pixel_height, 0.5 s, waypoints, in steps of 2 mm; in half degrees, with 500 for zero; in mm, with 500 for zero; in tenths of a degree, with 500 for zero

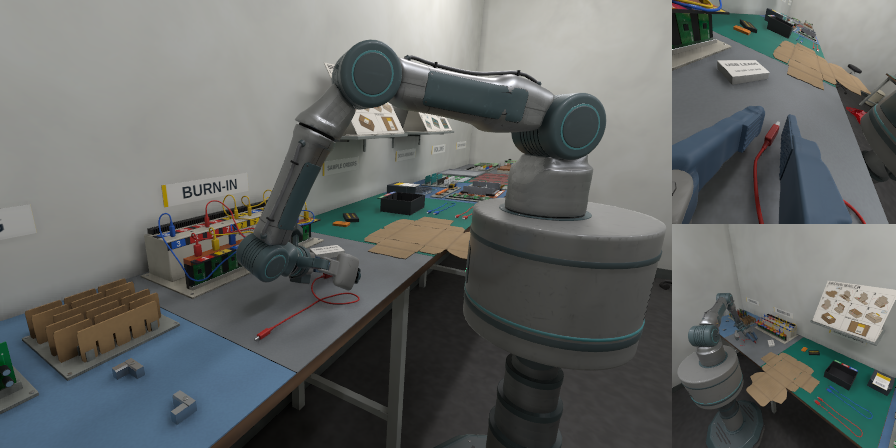R -16 342 842, 50 39 77, 86 -9 -51, 25. Base. Camera 1177, 0 27 96, 100 0 0

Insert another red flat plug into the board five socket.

R329265417500530500500 B500500500
